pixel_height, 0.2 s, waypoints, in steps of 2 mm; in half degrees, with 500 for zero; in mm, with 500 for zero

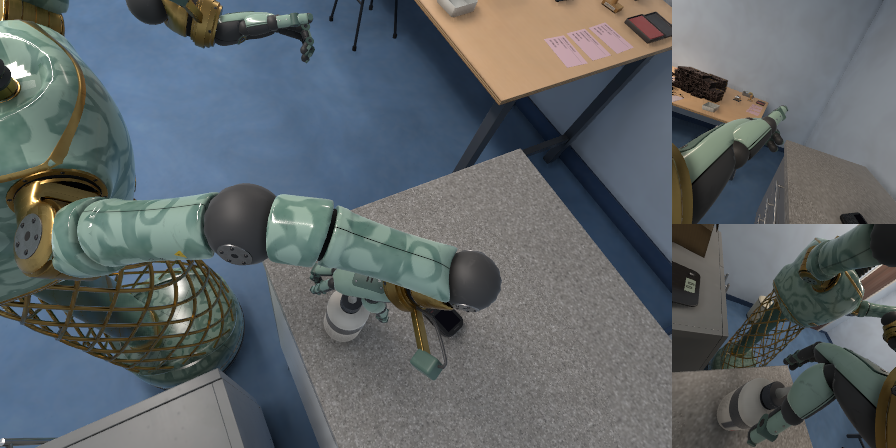R 62 524 157, 0 100 0, -91 0 42, 81, tips 12 -11 103, 18 88 105, 4 89 105. L -24 405 453, 67 38 -63, -69 0 -73, 0, tips 54 -80 67, 20 -68 88, 4 -71 93. Camera 1535, 8 88 46, 100 -9 0

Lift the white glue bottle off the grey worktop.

R349298512500518500500t500500501i500501500m500500500 L293068565500500500500t500499499i500500500m500500500
